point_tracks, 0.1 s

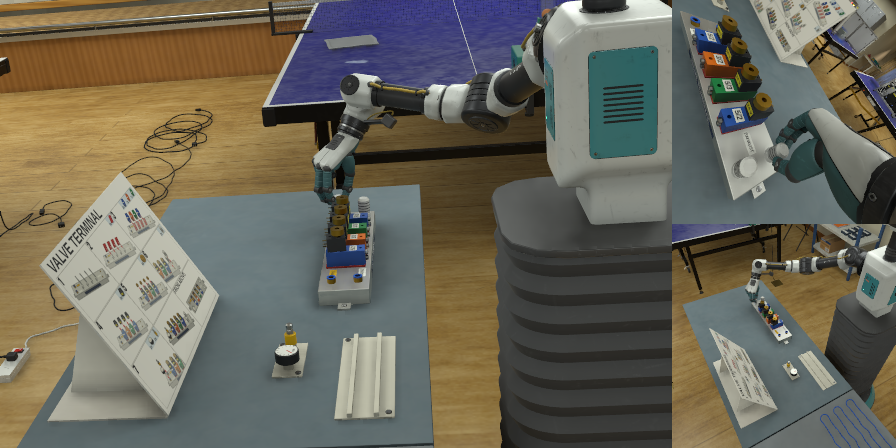R 4 -56 2117, 7 93 36, -80 27 -53, 17, tips 15 30 124, 23 63 125, 6 62 125, -10 43 56, -22 42 51. Base. Camera 795, -9 -93 -36
0: (332.9, 144.0, 2.073)
1: (343.9, 194.8, 2.127)
2: (330.0, 199.2, 2.107)
3: (0.015, 0.030, 0.124)
4: (0.023, 0.063, 0.125)
5: (0.006, 0.062, 0.125)
6: (-0.010, 0.043, 0.056)
7: (-0.022, 0.042, 0.051)
base: (0.000, 0.000, 0.000)

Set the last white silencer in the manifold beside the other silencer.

0: (333.2, 146.5, 2.076)
1: (342.3, 198.2, 2.124)
2: (333.2, 200.6, 2.115)
3: (0.016, 0.046, 0.119)
4: (0.022, 0.055, 0.123)
5: (0.006, 0.054, 0.122)
6: (-0.011, 0.043, 0.055)
7: (-0.021, 0.041, 0.052)
